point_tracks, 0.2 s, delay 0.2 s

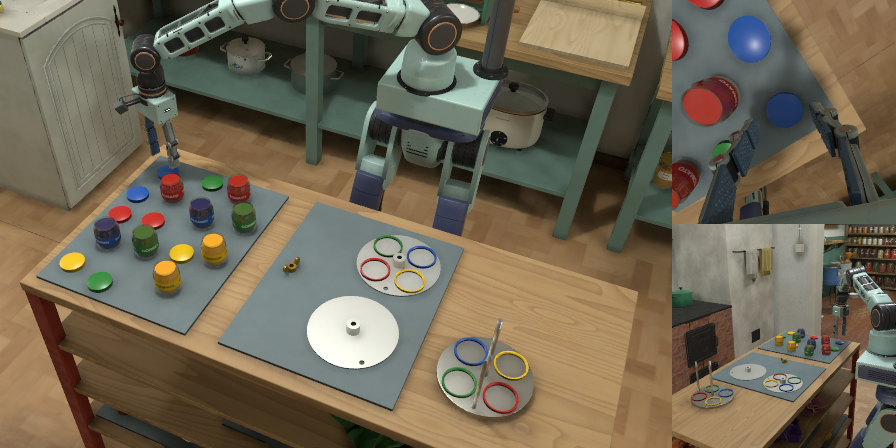R -430 -175 1825, -2 74 68, -72 -48 50, 67. Base. Camera 1999, 3 -73 -68
0: (155.8, 112.5, 1.744)
1: (173.4, 160.5, 1.804)
2: (152.3, 145.4, 1.847)
base: (0.000, 0.000, 0.000)

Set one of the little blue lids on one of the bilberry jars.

0: (158.9, 125.3, 1.770)
1: (175.6, 172.3, 1.830)
2: (154.7, 156.8, 1.873)
